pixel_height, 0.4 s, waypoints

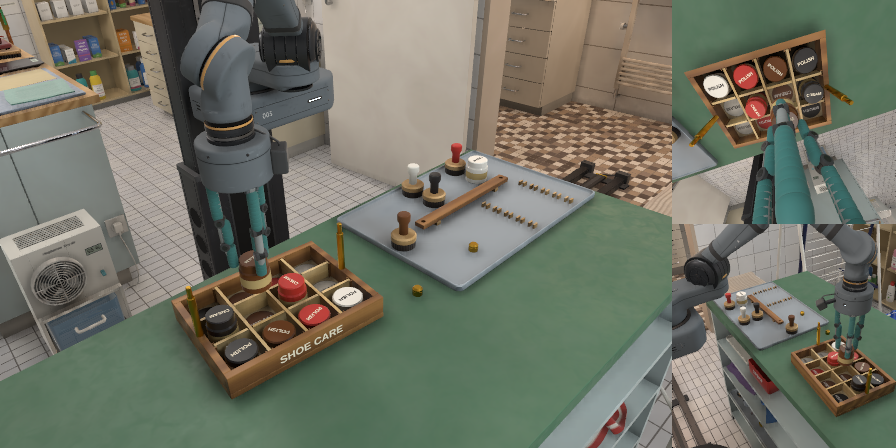R -152 465 662, 0 100 2, -45 1 -89, 43. Base. Camera 602, -3 53 85, 100 5 0

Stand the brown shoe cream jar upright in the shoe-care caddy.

R252275105498500500497 B500500500
